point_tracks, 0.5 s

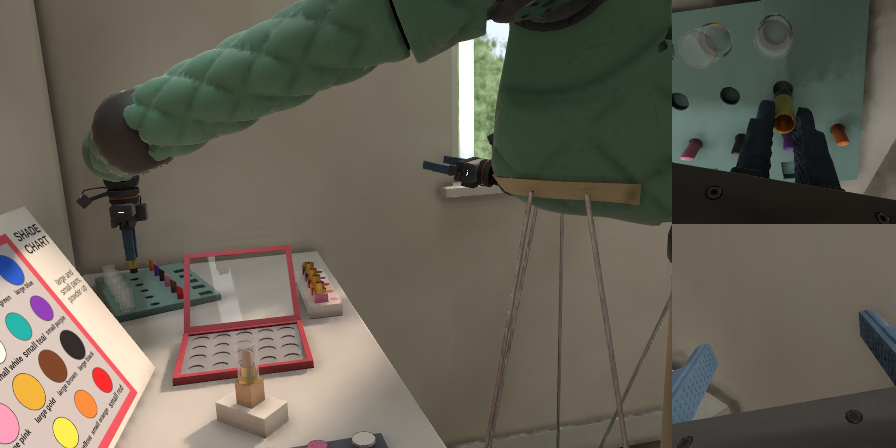R 270 -162 1443, -80 -25 54, 59 -21 78, 110. L -471 69 1262, 5 98 20, -18 -19 96, 16. Base. Camera 1155, -5 -98 -20
0: (480.5, 170.3, 1.377)
1: (425.9, 164.6, 1.392)
2: (448.0, 158.6, 1.493)
10: (123.6, 201.5, 1.237)
11: (132.0, 250.9, 1.279)
12: (129.2, 254.7, 1.244)
base: (0.000, 0.000, 0.000)

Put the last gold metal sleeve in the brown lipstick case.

0: (480.5, 170.4, 1.377)
1: (426.0, 164.7, 1.392)
2: (448.0, 158.7, 1.493)
10: (121.4, 185.9, 1.230)
11: (129.6, 236.5, 1.268)
12: (127.2, 239.3, 1.240)
